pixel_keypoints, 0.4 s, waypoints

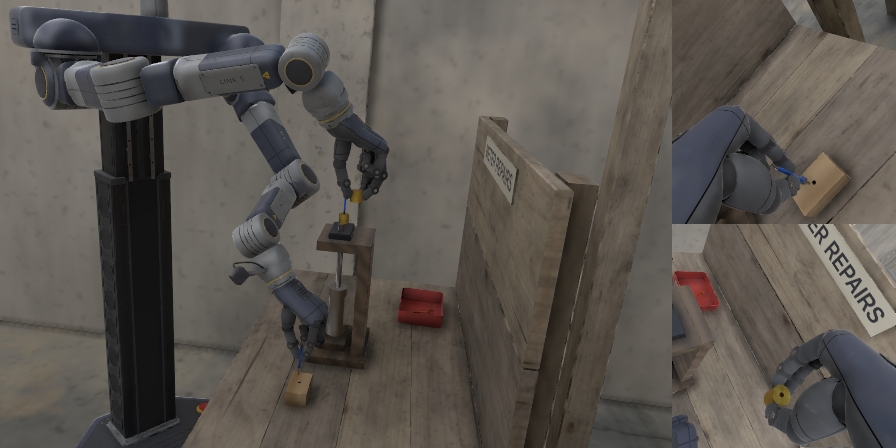R 35 -57 951, -7 95 30, 89 -8 44, 14, tips 16 32 124, 23 62 125, 6 61 125, -10 43 56, -22 42 51. L -65 243 1048, -7 95 30, -91 -18 37, 0, tips 15 -37 124, 16 -53 125, 6 -44 71, -10 -41 63, -21 -39 57. Base. Camera 642, 6 -95 -30

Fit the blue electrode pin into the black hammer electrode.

R525344500514450503525449497t500516495i500494498m499491497r500500500l500500500 L468592496460678496470682496t500497499i500503499m500500500r500500500l500500500 B500500500
